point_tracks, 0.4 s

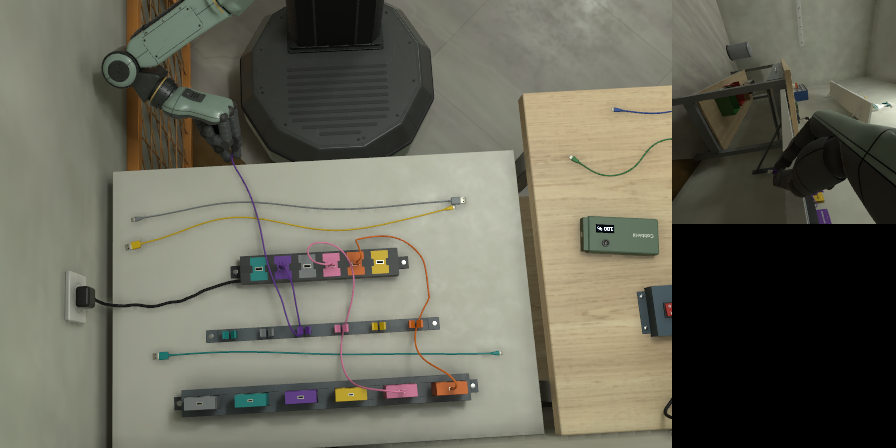R -213 -145 1500, 31 80 51, 94 -16 -31, 0, tips 18 47 149, 24 64 151, 8 54 76, -13 50 68. Base. Camera 2269, 0 -20 -98
0: (206.4, 98.9, 1.439)
1: (225.5, 152.5, 1.503)
2: (234.3, 150.6, 1.497)
3: (0.018, 0.047, 0.149)
4: (0.024, 0.064, 0.151)
5: (0.008, 0.054, 0.076)
6: (-0.013, 0.050, 0.068)
base: (0.000, 0.000, 0.000)

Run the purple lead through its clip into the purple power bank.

0: (207.6, 93.8, 1.408)
1: (225.3, 148.8, 1.473)
2: (234.4, 147.2, 1.467)
3: (0.021, 0.064, 0.144)
4: (0.026, 0.046, 0.144)
6: (-0.014, 0.052, 0.067)
